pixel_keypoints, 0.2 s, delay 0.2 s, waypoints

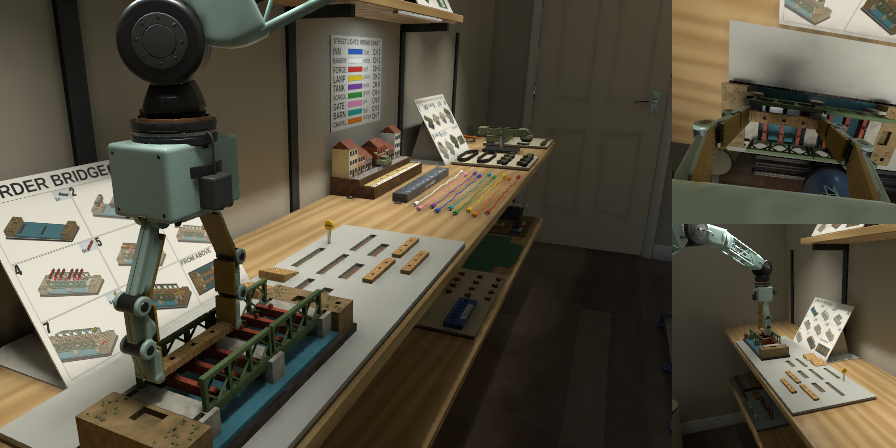R -173 138 663, 0 96 29, 44 -26 86, 128. Camera 430, 0 -96 -29

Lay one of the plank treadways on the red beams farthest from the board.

R349540505314724508393643501
